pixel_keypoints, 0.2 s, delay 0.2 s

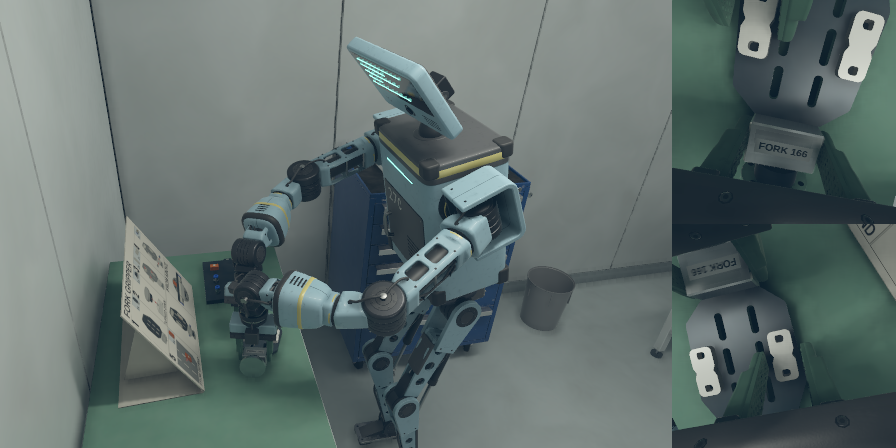R -241 280 1423, -6 99 14, -100 -6 -1, 33. L -204 330 1347, -5 85 52, 100 6 1, 60. Camera 1008, 6 -86 -51

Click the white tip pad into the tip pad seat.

R411581501421647501398646501 L418638500433694500405692500
